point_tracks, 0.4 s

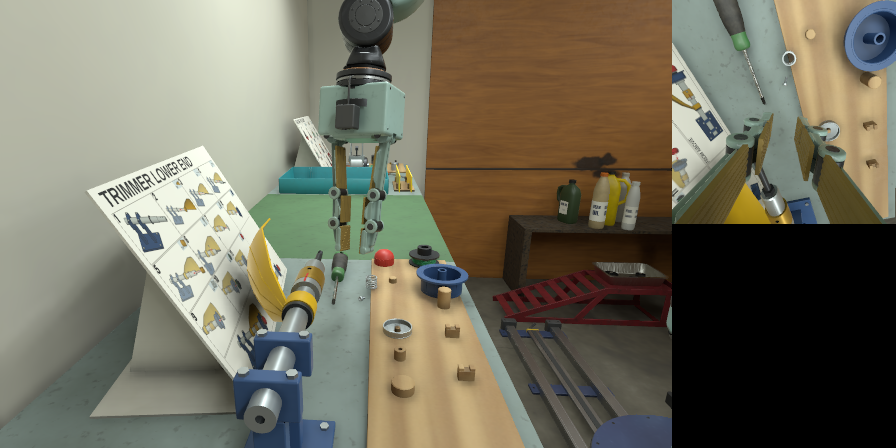R 31 22 703, -5 100 8, 88 9 -47, 31. Base. Camera 347, -1 -96 -28
0: (358.0, 163.4, 0.693)
1: (340.2, 234.8, 0.715)
2: (368.1, 237.9, 0.691)
base: (0.000, 0.000, 0.000)

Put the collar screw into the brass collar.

0: (360.0, 201.7, 0.704)
1: (345.1, 267.0, 0.747)
2: (371.1, 273.0, 0.720)
